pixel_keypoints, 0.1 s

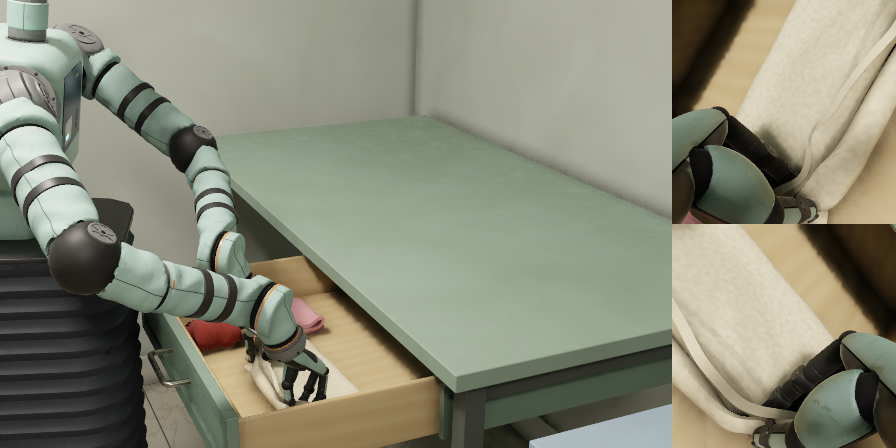R -56 286 1449, -17 95 24, 87 3 50, 4, tips 11 25 105, 17 41 105, 2 42 106. L -129 231 1605, -19 93 32, -98 -16 -14, 5, tips 13 -25 105, 16 -42 105, 3 -43 105. Base. Camera 1445, 0 -94 -33

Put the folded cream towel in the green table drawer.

R476666500457772500468770499t502514495i501497498m501500498 L436604500419697500430699500t500487496i501504498m500498499 B500500500
